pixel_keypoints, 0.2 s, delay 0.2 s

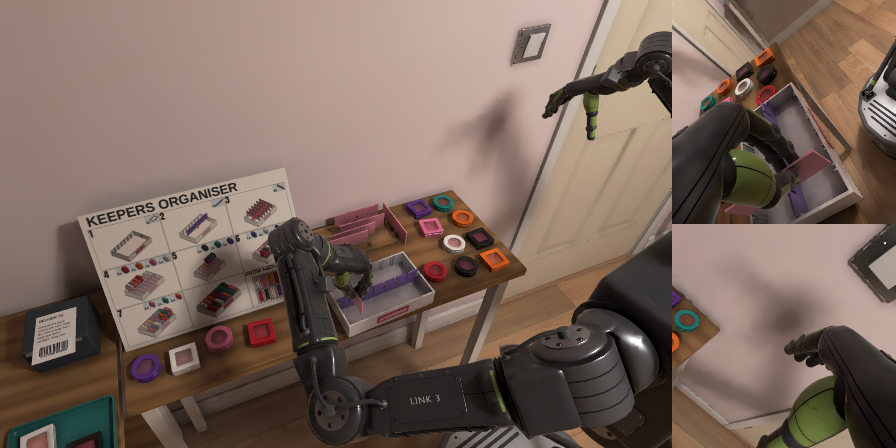R 543 -234 1031, 1 73 69, -54 -58 61, 96, tips 15 -12 123, 21 106 124, 4 106 125, -13 107 122, -28 104 102. L 40 144 932, 9 73 68, -91 34 -23, 0, tips 15 -40 124, 23 -54 125, 6 -54 125, -11 -42 56, -22 -42 51. Base. Camera 1621, -1 -73 -69

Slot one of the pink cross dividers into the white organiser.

R750276500752366500709334500 L513547508514607508522601508t501491496i499505498m500505498r500500500l500500500 B500500500
